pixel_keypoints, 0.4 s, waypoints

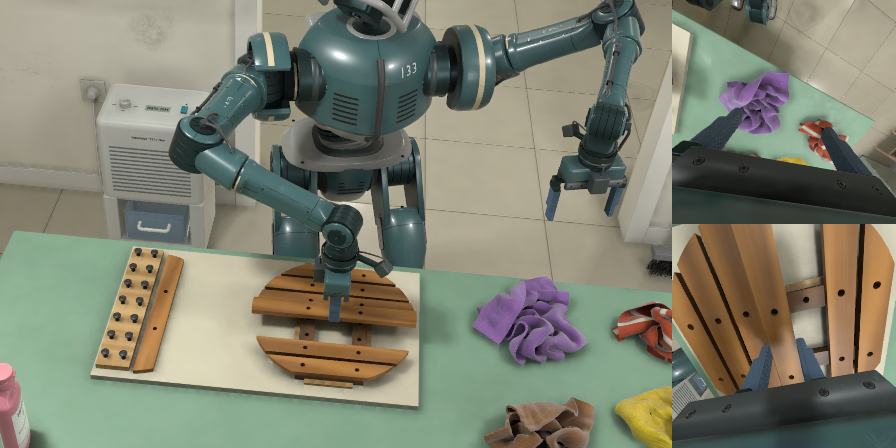R -2 159 1901, -7 75 66, -6 66 -75, 34. L 466 -25 1903, -6 75 66, 98 -7 18, 110. Base. Camera 2218, 6 -75 -66

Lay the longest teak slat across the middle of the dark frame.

R503557501500612498498636503 L756405500 B500500500
